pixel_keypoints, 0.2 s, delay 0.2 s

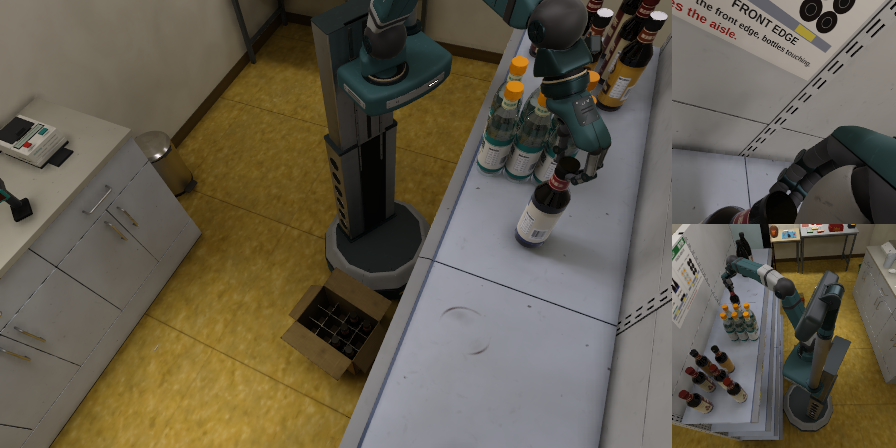R 400 -101 726, 11 51 85, 40 76 -51, 25, tips 14 27 124, 21 67 125, 4 66 125. Base. Camera 2104, -10 -52 -85

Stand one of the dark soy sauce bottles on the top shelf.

R758337511724405504736422515t503530489i499478492m500491497 B500500500
